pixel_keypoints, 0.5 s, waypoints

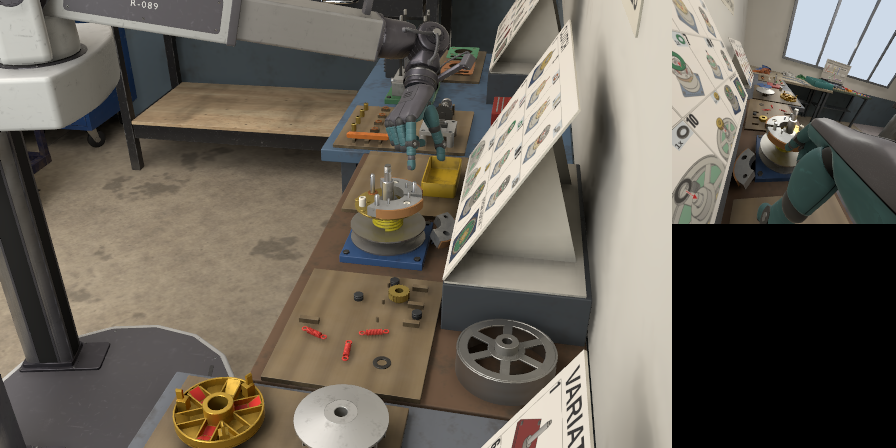R 161 -117 1287, 25 96 11, -66 26 -71, 49, tips 15 1 122, 15 93 121, 6 36 87, -9 31 79, -18 32 70. Base. Camera 660, -4 -87 -50

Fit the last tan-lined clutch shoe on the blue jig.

R573336517603426497587433510t500516500i500485502m499500500r500500499l500500500 B500500500
